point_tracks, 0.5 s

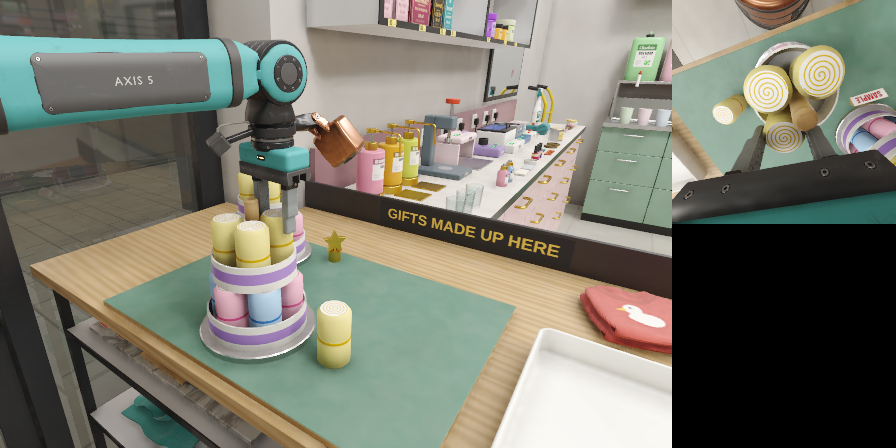R -96 -5 659, -1 93 37, -76 -25 60, 50. Camera 446, 1 -93 -36
0: (271.9, 145.2, 0.614)
1: (290.4, 225.3, 0.638)
2: (261.0, 214.6, 0.680)

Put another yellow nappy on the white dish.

0: (271.9, 149.2, 0.616)
1: (292.6, 229.7, 0.637)
2: (259.2, 217.2, 0.685)
